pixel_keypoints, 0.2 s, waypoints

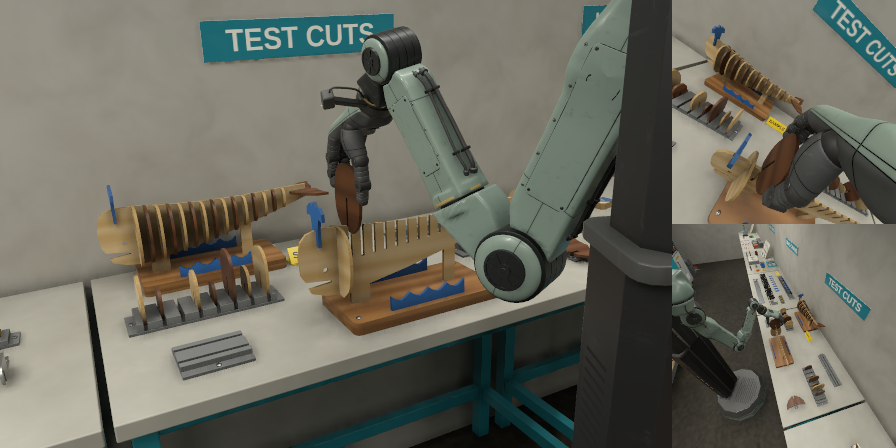R 26 -66 1027, 3 94 35, -35 -32 88, 83, tips 19 5 149, 27 115 149, 5 100 149, -17 103 145. Base. Camera 1307, -5 -95 -31

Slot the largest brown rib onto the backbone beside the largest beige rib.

R514375506525485518505460503t503526499i499477501m500500500r500501500 B500500500
